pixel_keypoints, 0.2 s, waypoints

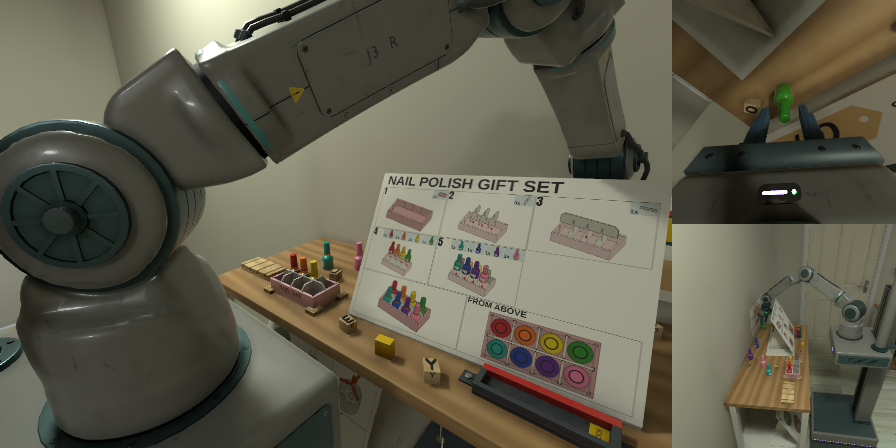R 474 104 538, 28 91 32, -28 -24 93, 42. Base. Camera 341, -6 -96 -27

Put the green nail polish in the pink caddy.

R763494500771590534757581467 B500500501
